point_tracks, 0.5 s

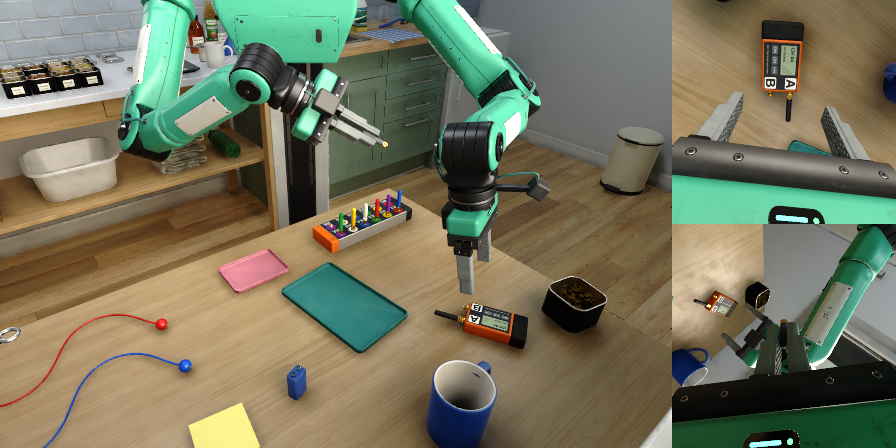R 57 -149 753, 87 42 26, 40 -91 13, 8. L 227 74 723, 18 88 44, -51 47 -72, 85. Camera 1372, 1 -84 -54
0: (305.7, 100.3, 0.721)
1: (365.3, 142.4, 0.751)
2: (371.7, 128.0, 0.754)
10: (471.6, 202.2, 0.670)
11: (465.0, 286.9, 0.685)
12: (483.5, 251.8, 0.761)

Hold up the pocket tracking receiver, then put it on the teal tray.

0: (305.6, 99.9, 0.721)
1: (366.4, 139.9, 0.750)
2: (370.4, 129.8, 0.755)
10: (464.4, 224.1, 0.691)
11: (465.1, 306.4, 0.703)
12: (476.5, 268.6, 0.784)
